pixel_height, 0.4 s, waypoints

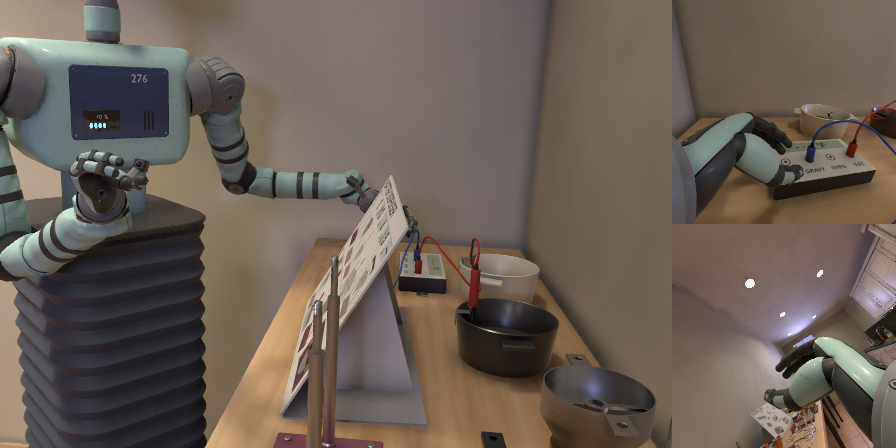R -248 121 742, 81 -14 -58, -55 -52 -65, 26, tips 13 20 104, 18 59 106, 4 59 105. L 164 351 1426, 13 59 -79, -99 15 -4, 26, tips 13 -20 104, 18 -59 105, 4 -59 105. Base. Camera 438, 1 23 97, 100 -4 0

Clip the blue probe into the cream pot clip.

R126172316501500500501t500500500i500500500m501500500 L389227093533495495491t500496499i500502500m500501500 B500500500
